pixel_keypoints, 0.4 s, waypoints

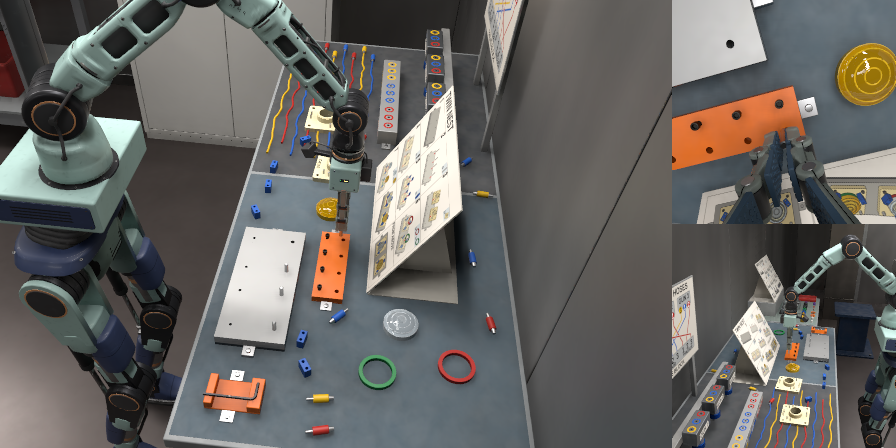R 13 -8 1328, -5 72 69, 10 -69 72, 6. Base. Camera 1001, 4 -71 -70

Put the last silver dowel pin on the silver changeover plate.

R468426479467495482469486479 B500500500
